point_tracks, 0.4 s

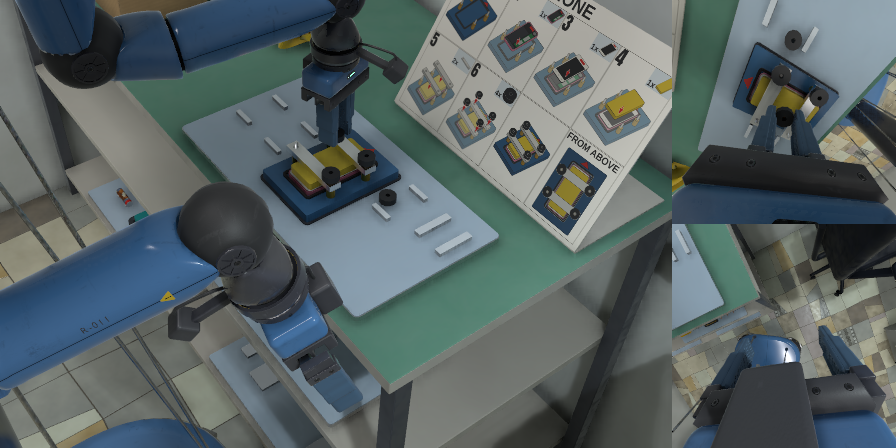R -10 130 848, 34 56 75, 37 66 -66, 94. L -1 -136 1245, -1 70 71, -58 57 -57, 24. Base. Camera 1723, 1 -70 -72
0: (276.3, 293.5, 0.758)
1: (304.4, 312.6, 0.886)
2: (346.2, 400.1, 0.811)
10: (335.0, 59.7, 1.160)
11: (325.2, 137.0, 1.233)
12: (343.1, 121.4, 1.258)
base: (0.000, 0.000, 0.000)

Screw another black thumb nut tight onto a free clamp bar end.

0: (276.1, 293.5, 0.758)
1: (304.3, 312.6, 0.886)
2: (346.1, 400.1, 0.811)
10: (331.5, 41.5, 1.192)
11: (332.6, 118.3, 1.264)
12: (329.5, 102.3, 1.291)
